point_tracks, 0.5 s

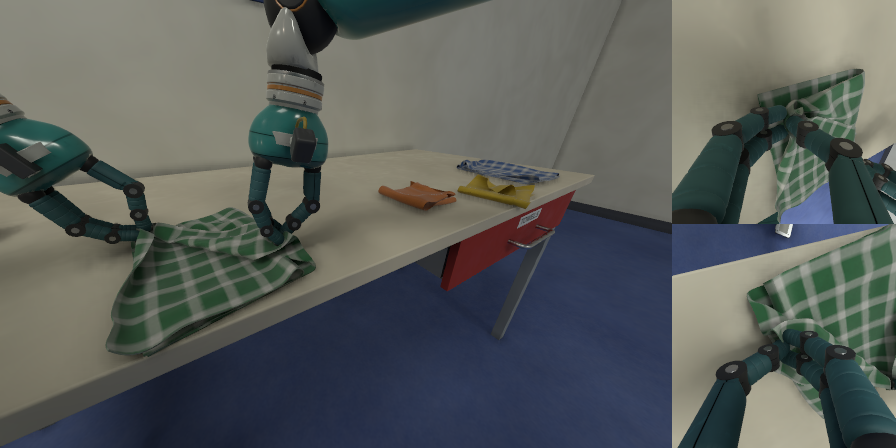R -72 7 302, -17 91 38, -91 -1 -41, 0, tips 0 -3 146, 12 7 148, -12 2 146. L -289 5 319, 40 68 61, 76 -62 20, 0, tips 0 11 146, 12 -5 147, -12 -3 147. Base. Head 0 26. Camera 976, 0 -90 -44
0: (290.5, 133.8, 0.257)
1: (289.0, 228.2, 0.306)
2: (274.0, 228.2, 0.298)
3: (0.000, -0.003, 0.146)
4: (0.012, 0.007, 0.148)
5: (-0.012, 0.002, 0.146)
10: (27.6, 152.7, 0.246)
11: (138.7, 221.9, 0.321)
12: (125.6, 230.7, 0.317)
13: (0.000, 0.011, 0.146)
14: (0.012, -0.005, 0.147)
15: (-0.012, -0.003, 0.147)
base: (0.000, 0.000, 0.000)
head: (0.000, 0.451)

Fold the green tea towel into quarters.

0: (278.3, 117.9, 0.246)
1: (285.9, 217.6, 0.299)
2: (270.5, 218.7, 0.290)
3: (0.000, 0.009, 0.140)
4: (0.012, -0.003, 0.143)
5: (-0.012, -0.004, 0.143)
10: (27.6, 153.0, 0.246)
11: (138.7, 222.0, 0.321)
12: (125.6, 230.8, 0.317)
13: (0.000, -0.002, 0.141)
14: (0.012, 0.003, 0.143)
15: (-0.012, 0.007, 0.143)
